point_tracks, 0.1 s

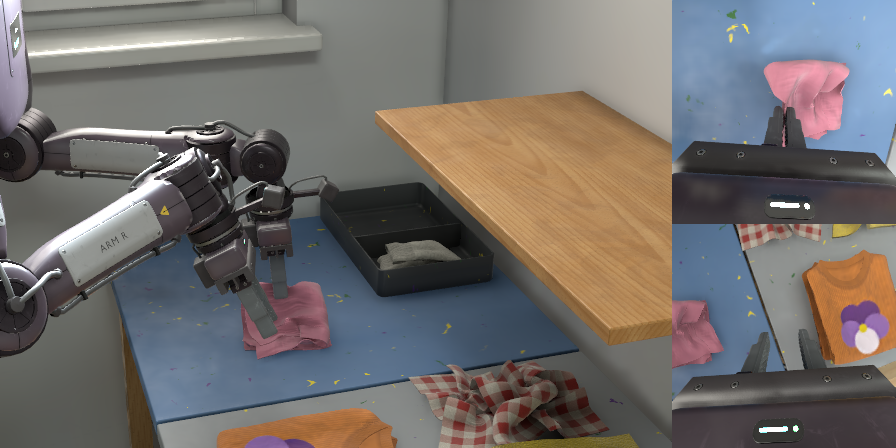R -89 124 1436, 45 85 28, 5 28 -96, 36. L -83 96 1671, 9 92 38, 12 37 -92, 3. Base. Camera 845, 1 -91 -42
0: (221.0, 240.5, 1.402)
1: (265.7, 311.8, 1.463)
2: (265.4, 327.8, 1.409)
10: (270.5, 213.2, 1.626)
11: (279.7, 290.9, 1.660)
12: (278.6, 284.4, 1.682)
base: (0.000, 0.000, 0.000)

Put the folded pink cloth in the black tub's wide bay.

0: (220.9, 240.6, 1.402)
1: (265.6, 311.9, 1.462)
2: (265.4, 328.0, 1.408)
10: (270.5, 193.7, 1.614)
11: (285.1, 271.3, 1.650)
12: (283.9, 266.0, 1.668)
